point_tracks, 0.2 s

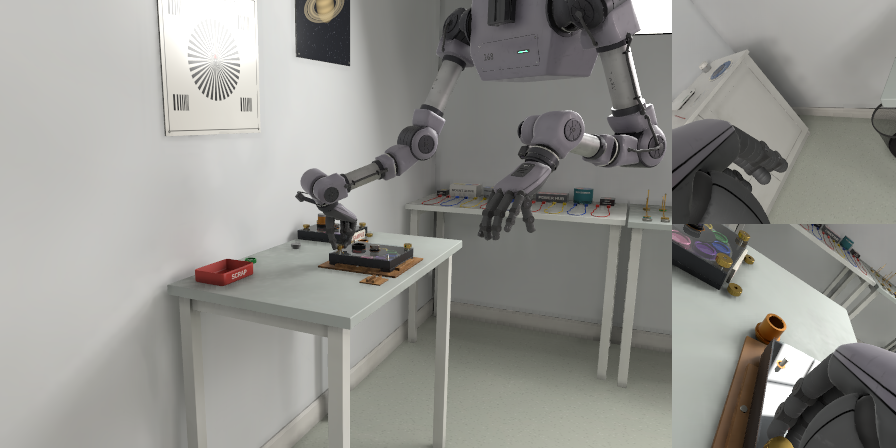R 8 61 1673, 0 98 19, 70 -14 70, 16, tips 15 31 124, 22 61 125, 5 63 125, -12 43 56, -28 41 51. L 345 11 1106, 0 98 19, 90 -8 43, 96, tips 15 12 123, 26 -105 124, 5 -107 125, -16 -106 122, -40 -102 103. Base. Camera 434, 0 -98 -19
0: (337.5, 204.0, 1.650)
1: (333.5, 244.3, 1.661)
2: (341.8, 242.3, 1.686)
3: (0.015, 0.031, 0.124)
4: (0.022, 0.061, 0.125)
5: (0.005, 0.063, 0.125)
6: (-0.012, 0.043, 0.056)
7: (-0.028, 0.041, 0.051)
10: (511.0, 168.5, 1.084)
11: (529.4, 226.1, 1.131)
12: (484.8, 231.3, 1.081)
13: (0.015, 0.012, 0.123)
14: (0.026, -0.105, 0.124)
15: (0.005, -0.107, 0.125)
16: (-0.016, -0.106, 0.122)
17: (-0.040, -0.102, 0.103)
base: (0.000, 0.000, 0.000)

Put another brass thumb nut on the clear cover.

0: (337.8, 204.1, 1.650)
1: (334.1, 244.4, 1.660)
2: (341.8, 242.3, 1.687)
3: (0.015, 0.030, 0.124)
4: (0.022, 0.062, 0.125)
5: (0.005, 0.064, 0.125)
10: (510.9, 168.5, 1.084)
11: (529.3, 226.1, 1.131)
12: (484.7, 231.2, 1.081)
